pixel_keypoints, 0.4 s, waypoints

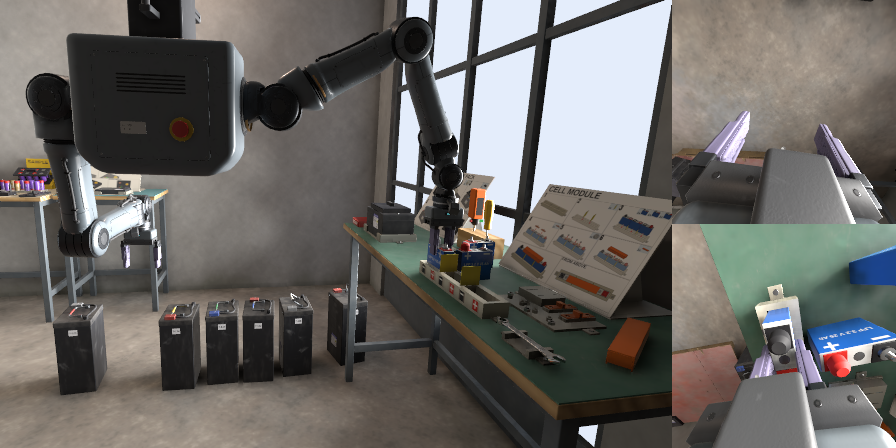R 295 73 1134, -4 98 19, 98 0 20, 32. L -682 139 1415, -3 98 19, 100 2 7, 94. Base. Camera 1175, 3 -98 -19

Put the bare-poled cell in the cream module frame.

R606475501592538500612537502 L305508500 B500500500
